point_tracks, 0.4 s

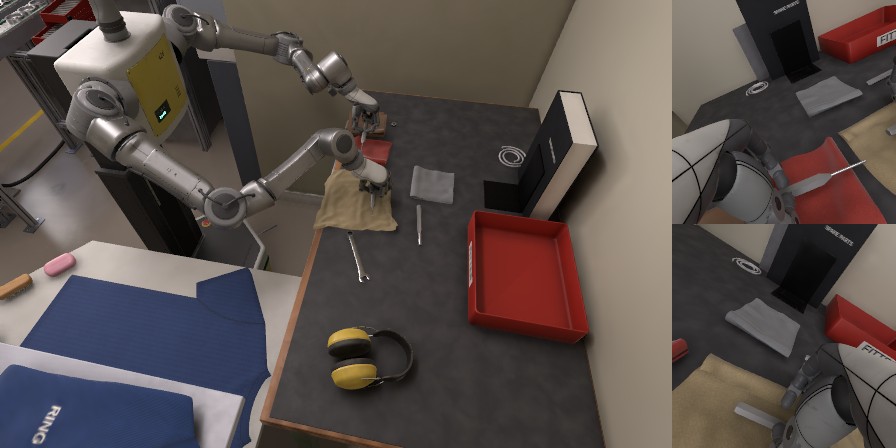R 119 -99 1199, 4 55 83, 97 17 -15, 8, tips 17 33 122, 18 68 124, 7 47 79, -11 43 71. L 97 -311 1309, -1 77 64, -99 -7 8, 0, tips 18 -39 122, 19 -61 124, 7 -48 69, -11 -47 60. Base. Camera 1820, -1 -62 -78
0: (375.3, 164.7, 1.099)
1: (368.9, 190.2, 1.201)
2: (377.7, 191.6, 1.197)
3: (0.017, 0.033, 0.122)
4: (0.018, 0.068, 0.124)
5: (0.007, 0.047, 0.079)
6: (-0.011, 0.043, 0.071)
10: (365.7, 96.4, 1.233)
11: (360.7, 131.0, 1.310)
12: (366.6, 131.3, 1.309)
13: (0.018, -0.039, 0.122)
14: (0.019, -0.061, 0.124)
15: (0.007, -0.048, 0.069)
16: (-0.011, -0.047, 0.060)
base: (0.000, 0.000, 0.000)

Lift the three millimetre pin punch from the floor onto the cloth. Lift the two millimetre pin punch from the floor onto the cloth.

0: (371.3, 160.3, 1.052)
1: (366.1, 186.5, 1.156)
2: (375.3, 187.7, 1.152)
3: (0.016, 0.033, 0.122)
10: (365.7, 96.3, 1.233)
11: (360.7, 130.8, 1.310)
12: (366.6, 131.1, 1.309)
13: (0.016, -0.046, 0.120)
14: (0.020, -0.057, 0.122)
15: (0.007, -0.048, 0.068)
16: (-0.011, -0.047, 0.061)
